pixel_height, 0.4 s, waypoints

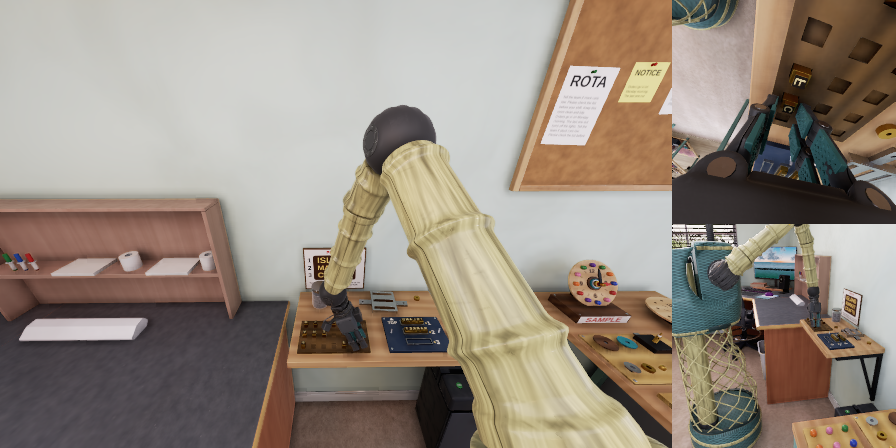R 77 689 546, 38 93 0, -1 1 100, 27. Base. Camera 728, 0 41 91, 100 0 0

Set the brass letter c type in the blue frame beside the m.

R357339038500500500482 B500500500
